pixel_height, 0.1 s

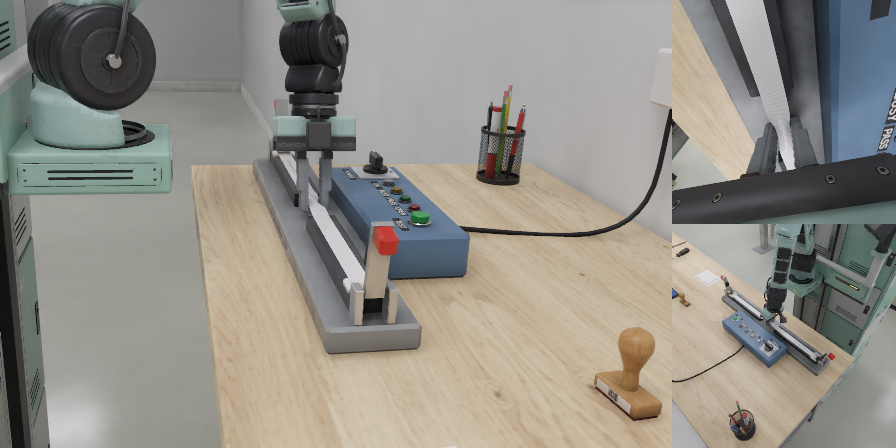R -16 321 1041, 4 98 -21, 98 0 21, 18. Camera 372, 2 32 95, 100 -5 0

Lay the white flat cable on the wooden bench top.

R313197058500500500499
